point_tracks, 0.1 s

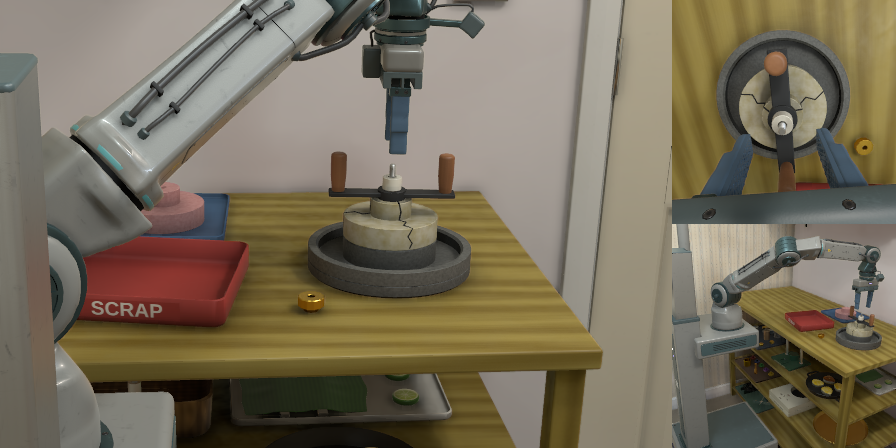R 75 -108 1397, -3 95 33, 4 33 -94, 56. Base. Camera 519, 2 -95 -32
0: (399.2, 40.4, 1.358)
1: (392.2, 128.9, 1.433)
2: (397.4, 144.4, 1.361)
base: (0.000, 0.000, 0.000)

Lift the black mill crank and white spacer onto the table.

0: (398.5, 52.7, 1.364)
1: (391.7, 140.1, 1.439)
2: (396.6, 156.2, 1.367)
